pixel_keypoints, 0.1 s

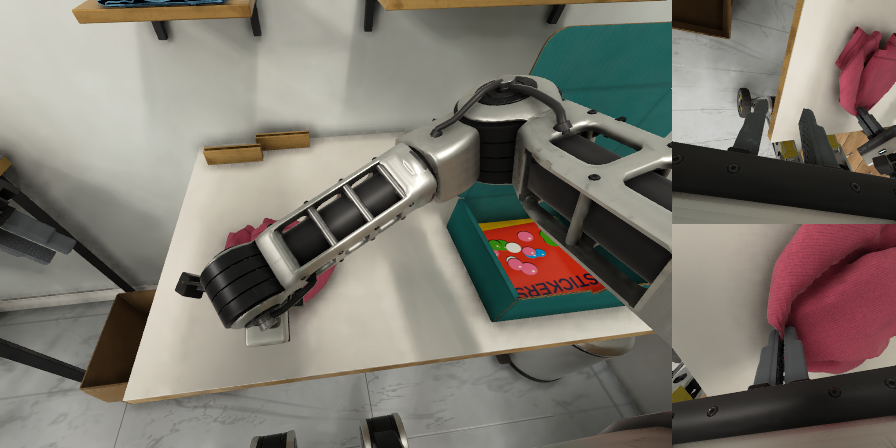R -91 126 456, -4 34 94, -11 -94 33, 4. L -393 35 398, 42 54 73, 90 -36 -26, 35. Base. Head -8 50. Camera 1248, 0 -64 -77

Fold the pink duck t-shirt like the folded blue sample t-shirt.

R428607501443628502442610498 L115457500 B500500500
